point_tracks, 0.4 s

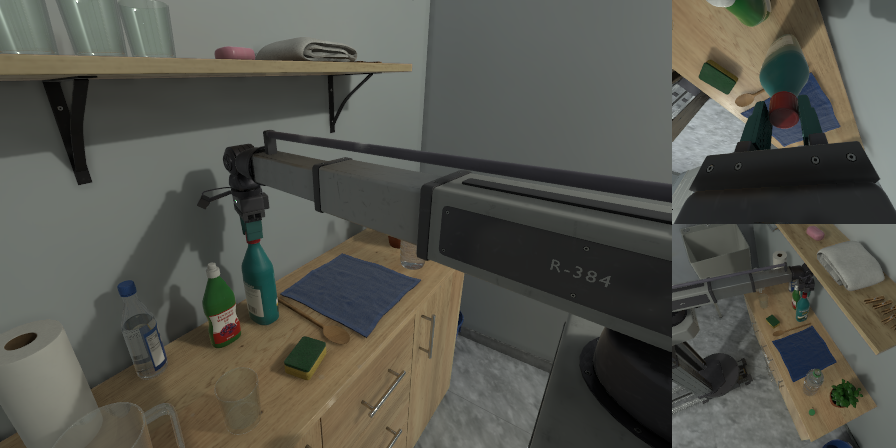R -212 20 853, 4 92 39, -47 -33 82, 35. Base. Camera 608, -4 -92 -39
0: (244.6, 185.1, 0.806)
1: (254.3, 234.6, 0.830)
2: (248.4, 227.1, 0.875)
base: (0.000, 0.000, 0.000)

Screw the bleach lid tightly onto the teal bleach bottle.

0: (244.8, 185.9, 0.807)
1: (252.4, 232.9, 0.845)
2: (250.2, 230.1, 0.862)
